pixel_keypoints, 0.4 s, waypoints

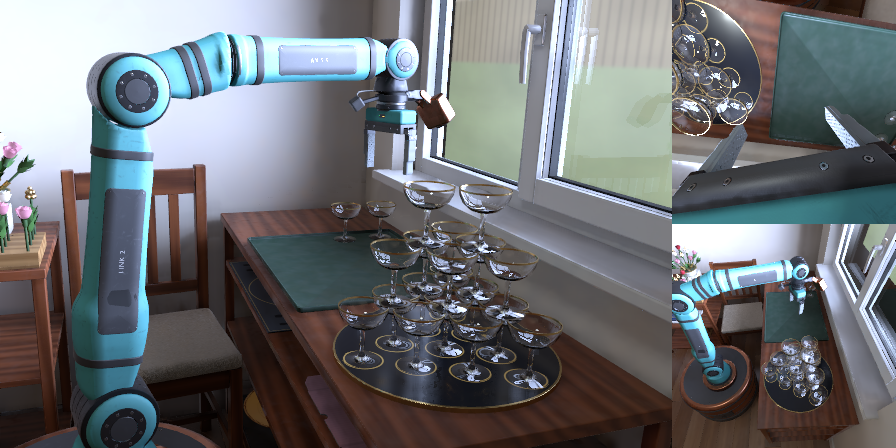R 113 -128 1404, -3 97 24, -64 -21 74, 110. Base. Camera 1295, 3 -97 -25

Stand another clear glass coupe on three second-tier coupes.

R537353610556433616515422600 B500500500
